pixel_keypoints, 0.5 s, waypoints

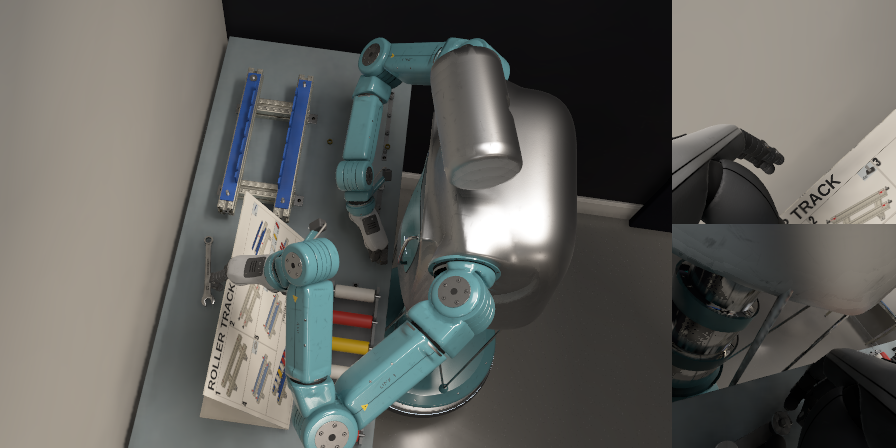R 87 60 1716, -4 42 91, 38 85 -38, 16, tips 17 25 107, 17 69 108, 6 44 74. L -149 110 1290, -4 42 91, 99 14 -2, 96, tips 15 12 123, 21 -106 124, 4 -106 125. Base. Camera 2365, 4 -42 -91

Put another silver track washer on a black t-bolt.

R540505500533528499537544501t501505500i501493500m500500500 L412553500 B500500500
